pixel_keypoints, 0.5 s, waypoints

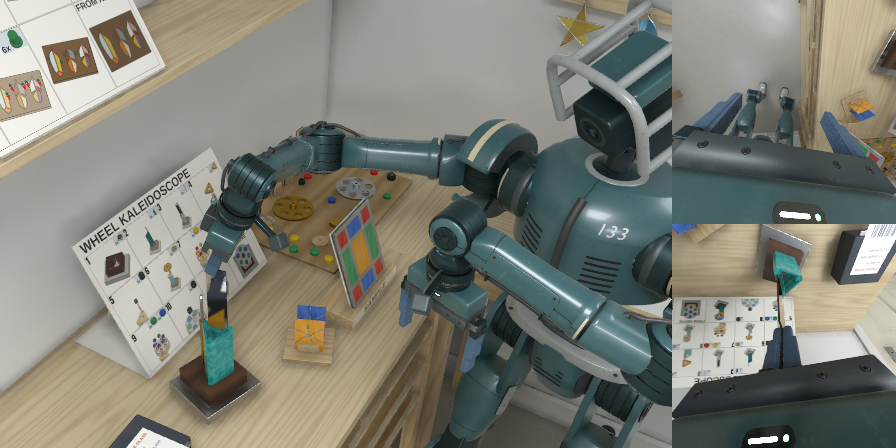R -210 72 1305, -39 69 62, -24 57 -79, 1. L 149 172 1135, -6 80 59, -69 -46 55, 110. Base. Camera 1145, 6 -80 -60

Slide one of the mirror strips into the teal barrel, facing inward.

R400537531380599528377609531 B500500500
